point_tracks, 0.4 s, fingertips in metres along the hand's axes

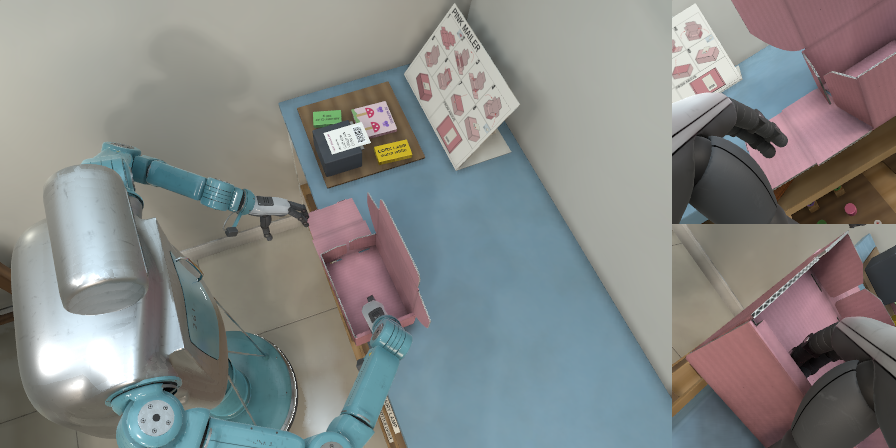R 112 253 1355, 27 43 86, -40 -76 51, 81, tips 15 -1 124, 21 95 125, 4 95 125. L -128 13 1441, 28 58 76, -92 39 4, 87, tips 15 5 124, 21 -98 125, 4 -98 125. Base. Camera 1354, -4 -44 -90
0: (369.6, 311.0, 1.251)
1: (389.5, 343.0, 1.329)
2: (371.2, 307.9, 1.380)
3 thumb: (0.015, -0.001, 0.124)
4 index: (0.021, 0.095, 0.125)
5 middle: (0.004, 0.095, 0.125)
10: (269.4, 200.0, 1.349)
11: (267.5, 235.9, 1.443)
12: (304.9, 220.2, 1.439)
13 thumb: (0.015, 0.005, 0.124)
14 index: (0.021, -0.098, 0.125)
15 middle: (0.004, -0.098, 0.125)
base: (0.000, 0.000, 0.000)

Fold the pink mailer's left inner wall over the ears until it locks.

0: (368.8, 311.8, 1.263)
1: (389.2, 345.2, 1.336)
2: (370.8, 310.2, 1.392)
4 index: (0.022, 0.098, 0.125)
5 middle: (0.004, 0.094, 0.125)
10: (261.9, 212.2, 1.348)
11: (264.5, 229.6, 1.472)
12: (301.2, 222.4, 1.440)
14 index: (0.021, -0.099, 0.125)
15 middle: (0.004, -0.099, 0.125)
